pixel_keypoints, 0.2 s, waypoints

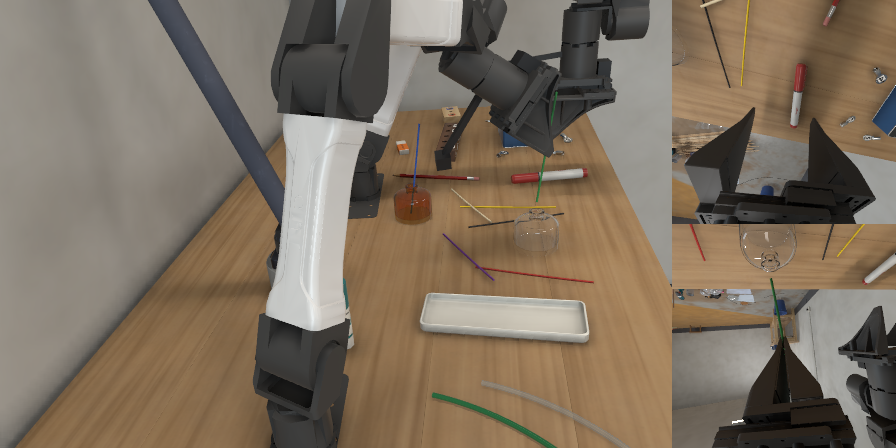R 296 -105 825, 86 43 25, -7 -39 92, 2. L 367 -168 1016, 9 90 42, 19 -43 88, 72. Camera 1276, -13 -88 -46

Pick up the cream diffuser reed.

R640310471705389477701383472 L707255499701350495703371506
